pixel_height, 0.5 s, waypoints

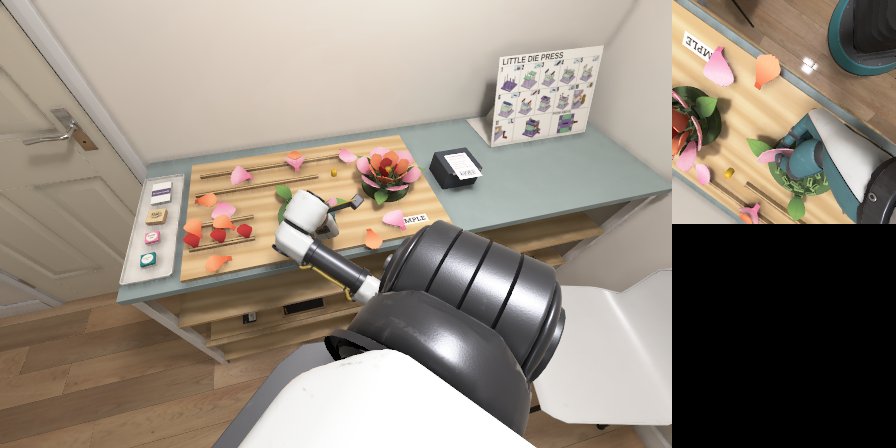R -19 609 507, -1 40 91, 26 88 -39, 0, tips 14 37 123, 17 49 124, 6 45 63, -10 43 56, -22 41 51. Base. Head -53 53. Camera 691, 0 80 60, 100 0 0

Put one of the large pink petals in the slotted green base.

R328212072t503506498i501494498m500500500r500500500l500500500 B500500500
